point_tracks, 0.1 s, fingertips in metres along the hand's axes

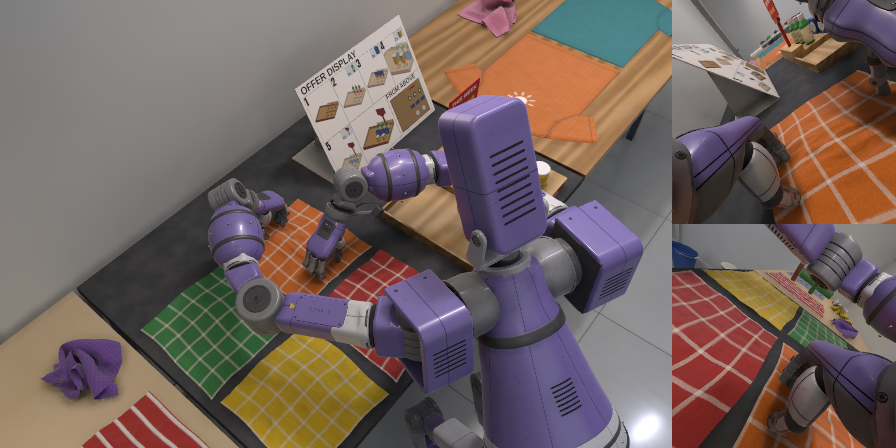R -18 104 1529, 3 64 77, -64 60 -48, 41, tips 15 15 124, 21 72 126, 4 70 125, -12 70 122. L -155 9 1614, 4 64 77, -64 61 -47, 40, tips 15 -15 125, 21 -70 126, 4 -71 126, -12 -70 122. Base. Camera 1256, -3 -64 -77
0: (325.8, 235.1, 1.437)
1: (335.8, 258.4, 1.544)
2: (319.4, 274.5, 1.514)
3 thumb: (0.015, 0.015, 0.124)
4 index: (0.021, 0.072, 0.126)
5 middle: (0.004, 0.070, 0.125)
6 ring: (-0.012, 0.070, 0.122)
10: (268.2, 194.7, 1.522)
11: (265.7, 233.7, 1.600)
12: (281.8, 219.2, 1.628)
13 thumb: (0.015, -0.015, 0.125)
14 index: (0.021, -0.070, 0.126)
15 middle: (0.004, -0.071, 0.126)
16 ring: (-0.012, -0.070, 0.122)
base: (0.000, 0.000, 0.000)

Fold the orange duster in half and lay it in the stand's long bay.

0: (325.7, 235.5, 1.439)
1: (334.3, 260.3, 1.543)
2: (320.6, 273.7, 1.518)
3 thumb: (0.015, 0.018, 0.124)
4 index: (0.021, 0.066, 0.126)
5 middle: (0.004, 0.065, 0.125)
6 ring: (-0.012, 0.065, 0.122)
10: (268.1, 195.1, 1.523)
11: (268.4, 231.7, 1.606)
12: (279.4, 221.8, 1.625)
13 thumb: (0.015, -0.021, 0.125)
14 index: (0.021, -0.064, 0.126)
15 middle: (0.004, -0.066, 0.126)
16 ring: (-0.012, -0.065, 0.122)
